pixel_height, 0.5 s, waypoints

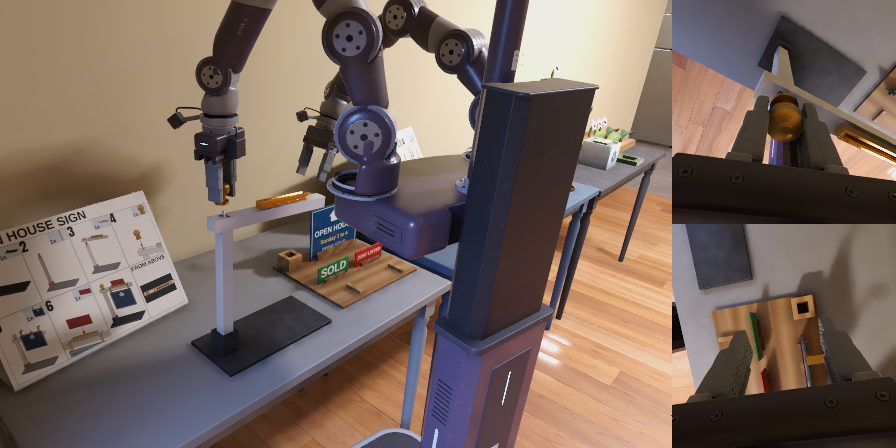R -39 455 1355, -27 91 -32, -72 2 69, 66. L -198 371 959, 0 100 0, 41 0 91, 31. Base. Camera 746, 2 40 91, 100 -6 0

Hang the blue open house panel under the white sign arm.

R319176257500500499503 L221191375500500500470 B500500500
